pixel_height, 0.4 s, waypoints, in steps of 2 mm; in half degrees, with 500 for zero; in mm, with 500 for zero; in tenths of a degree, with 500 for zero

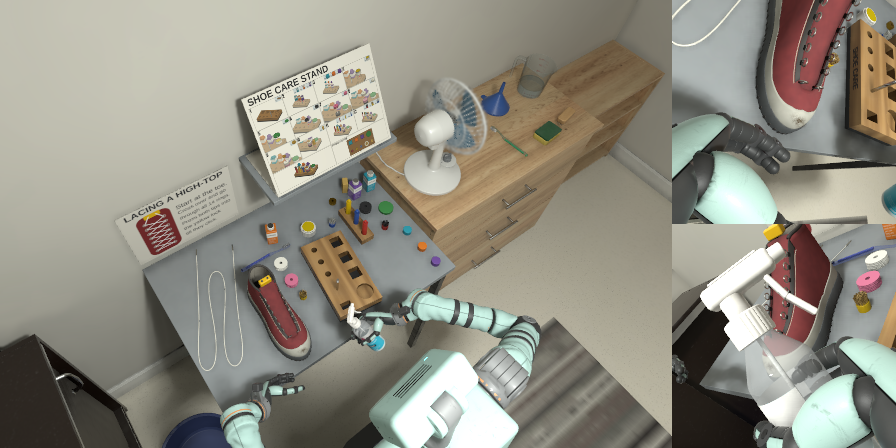R 106 1370 515, -54 28 -79, -72 32 61, 12, tips 14 27 103, 17 59 104, 1 44 102. L -69 1349 390, 91 24 34, 40 -71 -58, 62, tips 13 -2 105, 18 -77 105, 4 -76 105. Base. Camera 1505, 2 83 55, 100 -3 0

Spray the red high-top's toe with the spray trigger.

R348363057481471495488t500519493i500495499m504489494 L299381074500500500499t500500499i500501500m500500500 B500500500
